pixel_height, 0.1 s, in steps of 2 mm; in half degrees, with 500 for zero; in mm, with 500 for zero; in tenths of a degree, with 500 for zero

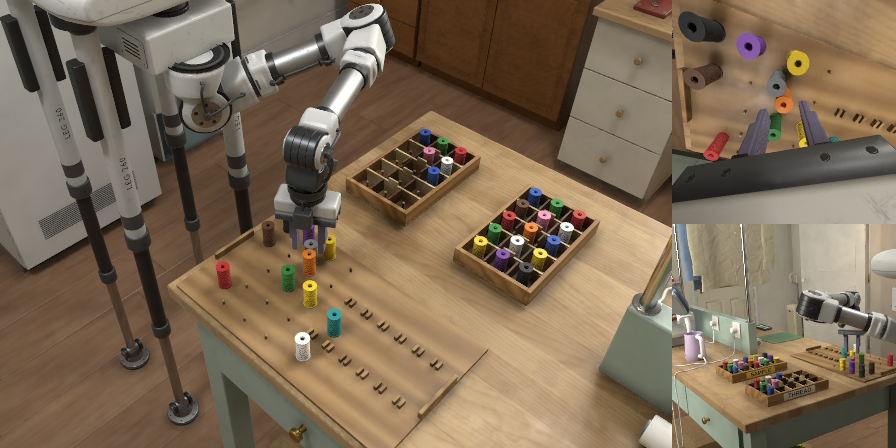R -44 888 889, 0 100 0, 98 0 -22, 38. Base. Camera 1874, 1 69 73, 100 -1 0

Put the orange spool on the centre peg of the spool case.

R308244491 B500500500
